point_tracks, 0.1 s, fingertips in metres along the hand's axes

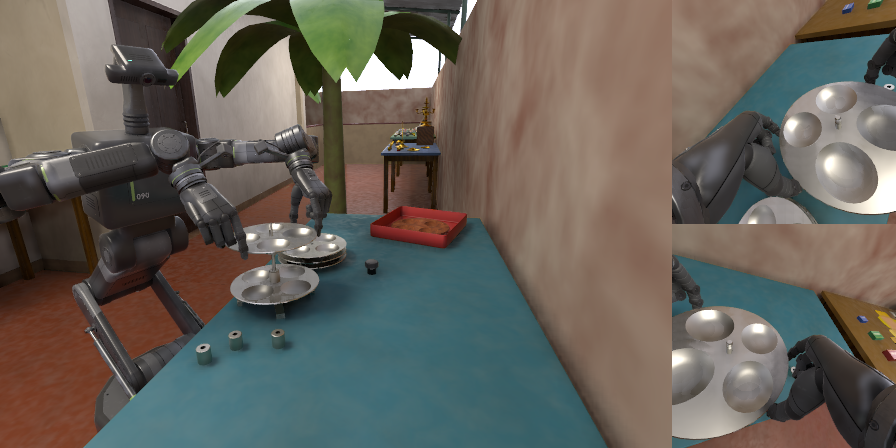R -208 47 721, 18 89 43, 68 20 -70, 50, tips 11 2 124, 14 91 125, 6 43 73, -10 40 65, -21 39 58. L -73 6 841, -13 98 16, -68 -21 70, 51, tips 13 -2 124, 13 -92 125, 6 -44 73, -10 -40 65, -21 -40 58. Base. Camera 407, -3 -95 -30
0: (212.8, 191.2, 0.670)
1: (223.9, 242.0, 0.746)
2: (240.7, 250.6, 0.696)
3 thumb: (0.011, 0.002, 0.124)
4 index: (0.014, 0.091, 0.125)
5 middle: (0.006, 0.043, 0.073)
6 ring: (-0.010, 0.040, 0.065)
7 little: (-0.021, 0.039, 0.058)
10: (309.7, 174.7, 0.822)
11: (294.7, 222.6, 0.866)
12: (313.5, 229.0, 0.816)
13 thumb: (0.013, -0.002, 0.124)
14 index: (0.013, -0.092, 0.125)
15 middle: (0.006, -0.044, 0.073)
16 ring: (-0.010, -0.040, 0.065)
17 little: (-0.021, -0.040, 0.058)
base: (0.000, 0.000, 0.000)

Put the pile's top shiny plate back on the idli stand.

0: (216.0, 209.8, 0.682)
1: (227.1, 258.1, 0.757)
2: (243.1, 267.2, 0.710)
3 thumb: (0.015, 0.004, 0.124)
4 index: (0.015, 0.090, 0.125)
7 little: (-0.021, 0.039, 0.059)
10: (309.5, 190.6, 0.831)
11: (294.8, 237.2, 0.875)
12: (312.7, 244.2, 0.826)
13 thumb: (0.015, -0.003, 0.124)
14 index: (0.015, -0.090, 0.125)
16 ring: (-0.010, -0.041, 0.065)
